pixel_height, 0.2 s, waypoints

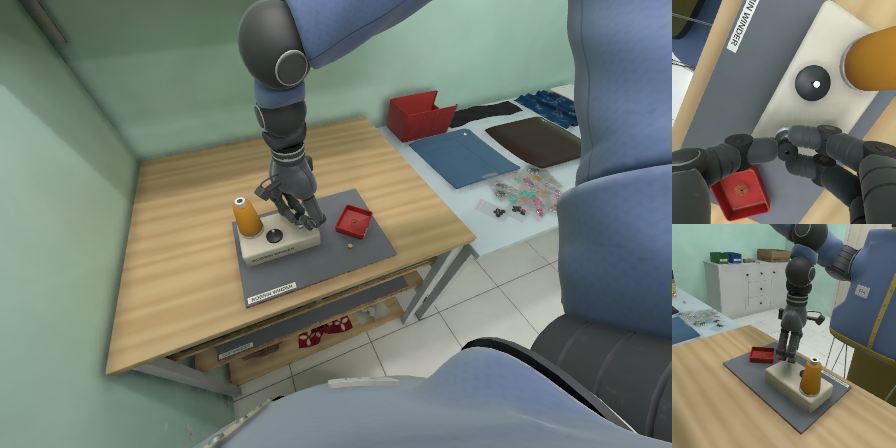R -86 454 383, 0 100 0, -73 0 68, 6, tips 0 -16 158, 15 13 160, -15 13 160. Camera 546, 0 78 63, 100 0 0

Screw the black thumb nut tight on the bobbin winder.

R299219092500505500494t500501499i500498499m500498499
